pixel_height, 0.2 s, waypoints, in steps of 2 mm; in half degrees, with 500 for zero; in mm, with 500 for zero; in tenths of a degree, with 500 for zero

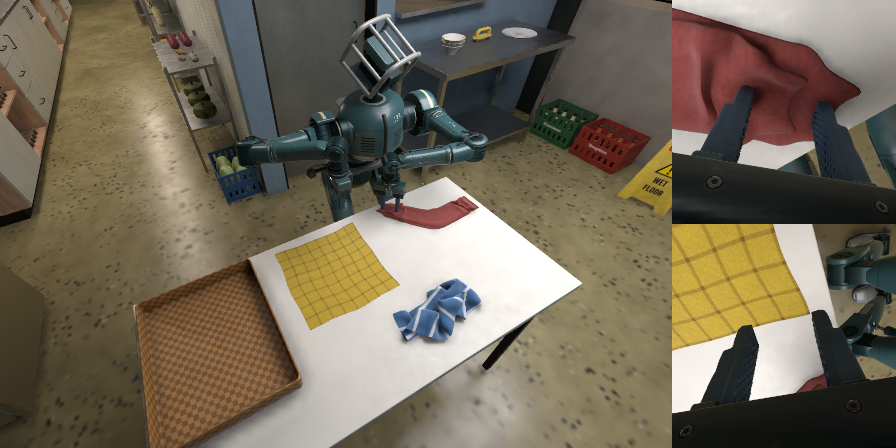R -18 739 812, -1 100 2, -37 -2 93, 42. L 182 882 924, 6 100 -3, -91 7 41, 45. Base. Camera 1700, -3 72 69, 100 4 0

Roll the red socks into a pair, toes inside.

R338200481500500500500 L389207407501501499500 B500500500
